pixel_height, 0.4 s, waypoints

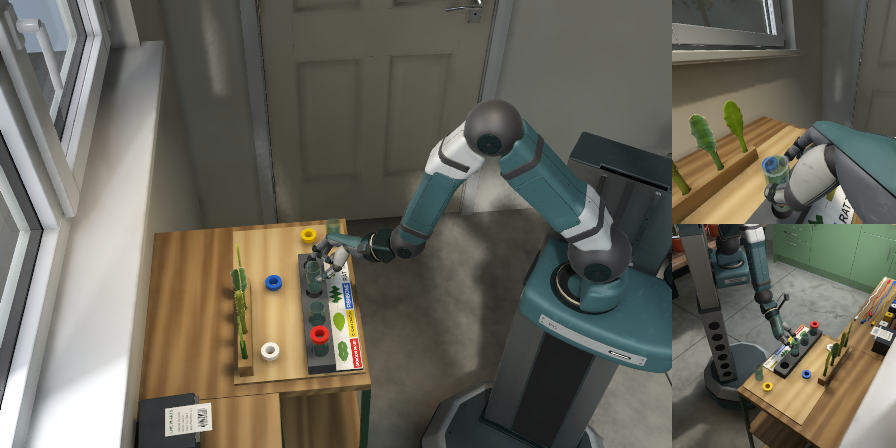R -49 1243 1037, -66 67 -35, -46 0 89, 17, tips 15 25 124, 15 70 125, 7 44 64. Base. Camera 1358, 0 72 69, 100 0 0

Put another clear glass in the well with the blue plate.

R315271113500500501485t501512497i502489497m500500500 B500500500
